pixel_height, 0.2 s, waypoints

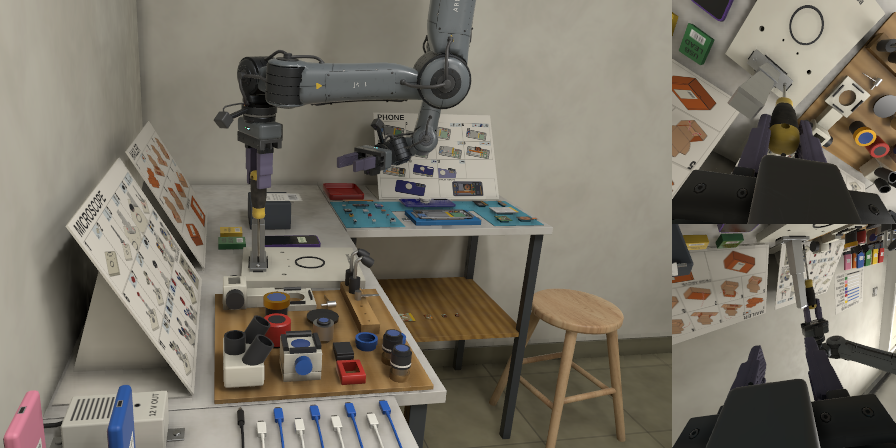R 50 325 1527, -68 6 -73, 73 0 -68, 46. L -143 294 1182, 0 100 4, 59 4 -81, 31. Base. Camera 515, 2 31 95, 100 -5 0

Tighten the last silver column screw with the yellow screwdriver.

R348163190500500500500 L258179221500449498491 B500500500
